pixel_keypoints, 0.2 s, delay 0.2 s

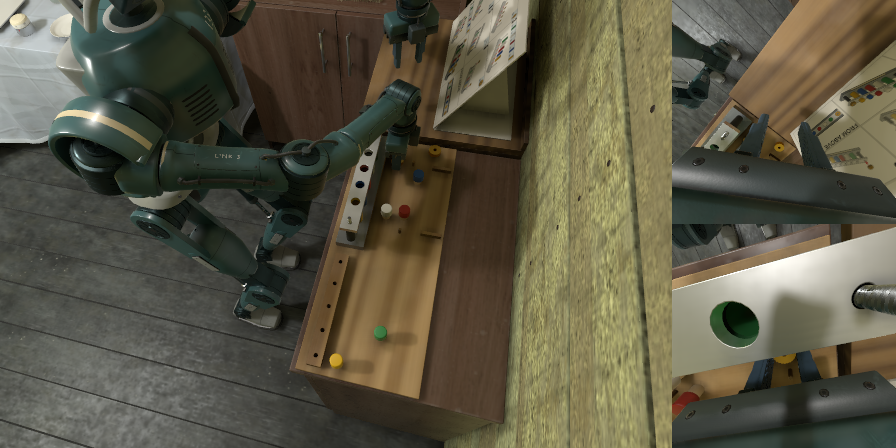R 153 -160 1103, 7 49 87, 24 -85 46, 30. L 170 -389 1047, 7 48 87, 96 -27 7, 42. Base. Camera 917, -7 -49 -87

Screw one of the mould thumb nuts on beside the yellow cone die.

R563346483560401491561391479 L574185500583248500558258500 B500500500
